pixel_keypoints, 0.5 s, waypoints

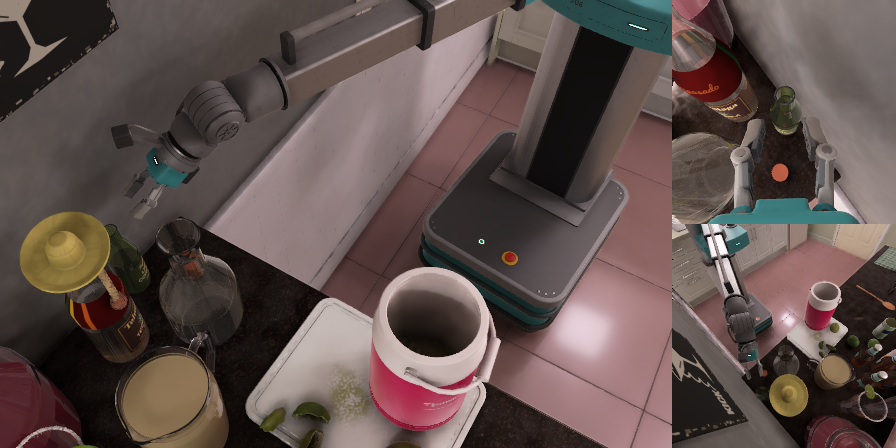R -309 -35 975, -69 64 33, -44 -74 51, 33. Camera 980, -1 -58 -82

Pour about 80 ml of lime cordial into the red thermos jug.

R356423550313515547305480546
